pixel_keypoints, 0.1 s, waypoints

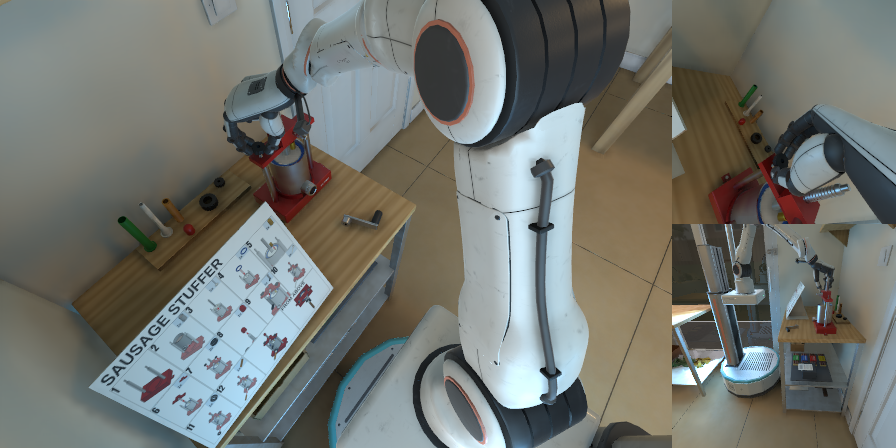R -175 -176 810, -7 41 91, -99 -15 -1, 22, tips 21 45 177, 33 88 177, 9 89 178, -15 61 79, -31 60 72. Base. Camera 1614, -5 -51 -86

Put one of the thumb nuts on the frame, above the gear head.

R416332510429388508417385508t501519495i499492498m500488495r500500500l501500500 B500501500
